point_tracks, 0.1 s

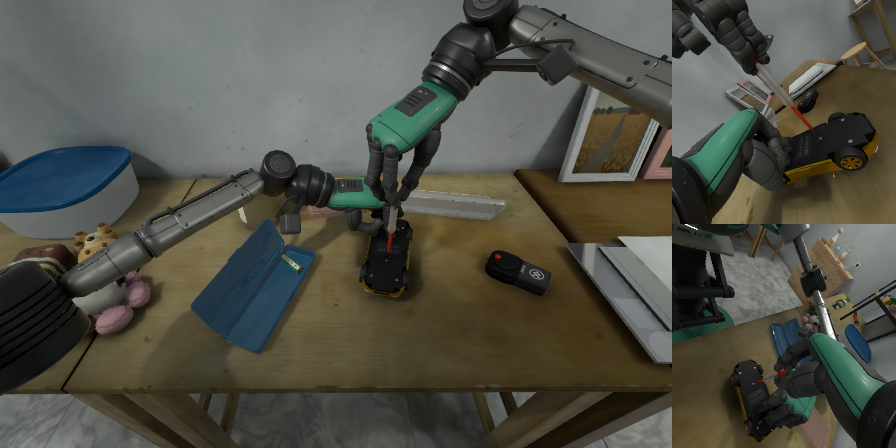R 85 -41 407, 1 75 66, -89 30 -33, 3, tips 15 39 124, 24 55 125, 7 57 125, -10 43 56, -22 42 51. L 94 16 532, 49 63 60, -87 38 32, 0, tips 21 -44 80, 17 -50 125, 6 -44 74, -10 -40 66, -22 -38 60. Base. Head 5 25. Camera 419, -2 -75 -66
0: (411.4, 104.9, 0.327)
1: (403.6, 191.3, 0.410)
2: (390.0, 195.7, 0.403)
3: (0.015, 0.039, 0.124)
4: (0.024, 0.055, 0.125)
5: (0.007, 0.057, 0.125)
6: (-0.010, 0.043, 0.056)
7: (-0.022, 0.042, 0.051)
10: (357.4, 184.9, 0.460)
11: (382.2, 234.1, 0.536)
12: (392.5, 229.9, 0.529)
13: (0.021, -0.044, 0.080)
14: (0.017, -0.050, 0.125)
15: (0.006, -0.044, 0.074)
16: (-0.010, -0.040, 0.066)
17: (-0.022, -0.038, 0.060)
base: (0.000, 0.000, 0.000)
head: (0.081, 0.429)

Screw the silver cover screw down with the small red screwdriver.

0: (411.3, 106.0, 0.329)
1: (402.7, 192.1, 0.411)
2: (390.8, 196.0, 0.405)
3: (0.017, 0.050, 0.121)
4: (0.022, 0.049, 0.123)
5: (0.006, 0.052, 0.123)
6: (-0.011, 0.042, 0.056)
7: (-0.021, 0.041, 0.052)
10: (357.5, 185.5, 0.461)
11: (382.2, 234.5, 0.537)
12: (392.4, 230.4, 0.531)
14: (0.017, -0.053, 0.125)
16: (-0.010, -0.040, 0.067)
head: (0.078, 0.429)
